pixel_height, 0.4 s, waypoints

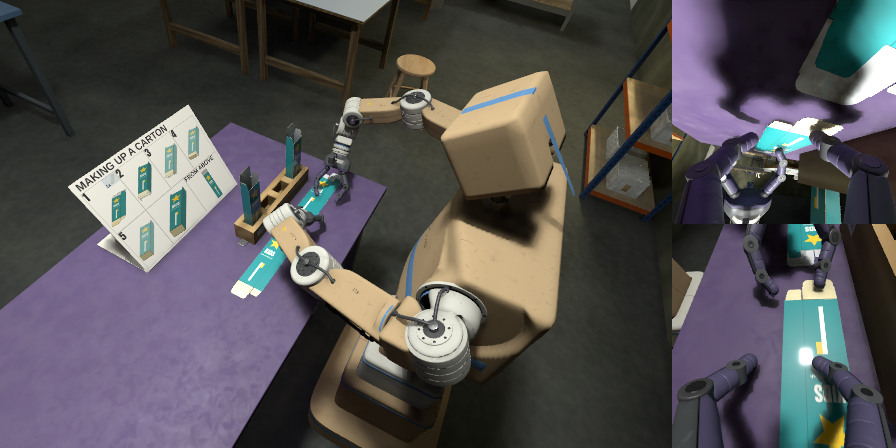R 69 937 902, -21 76 -61, -89 10 44, 59, tips 0 -37 146, 0 39 148. L 4 939 801, 21 70 68, -98 17 13, 55, tips 0 36 146, 0 -36 147. Base. Camera 961, 8 77 64, 99 -10 0

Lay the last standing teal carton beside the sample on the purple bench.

R325185064526478512499t500500500i500499499 L305212064499500499501t500501500i500500500 B500500500
